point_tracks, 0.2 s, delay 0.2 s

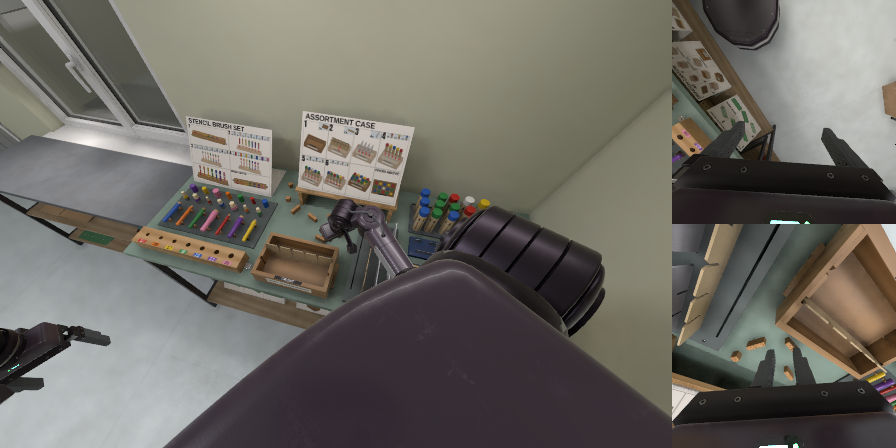R -6 45 823, -14 35 93, -88 38 -28, 24. L -557 288 486, 0 58 81, -76 53 -38, 110. Base. Head -41 54. Camera 1632, 0 -58 -81
0: (338.5, 224.1, 0.712)
1: (338.8, 233.2, 0.829)
2: (327.8, 238.2, 0.817)
10: (3.2, 353.1, 0.389)
11: (31.0, 384.8, 0.462)
12: (104.9, 337.9, 0.511)
base: (0.000, 0.000, 0.000)
head: (-0.711, 0.948)

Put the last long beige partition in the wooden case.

0: (349.0, 226.1, 0.708)
1: (351.3, 235.4, 0.824)
2: (339.1, 237.5, 0.819)
10: (3.3, 353.0, 0.389)
11: (31.0, 384.7, 0.462)
12: (105.0, 337.9, 0.511)
base: (0.000, 0.000, 0.001)
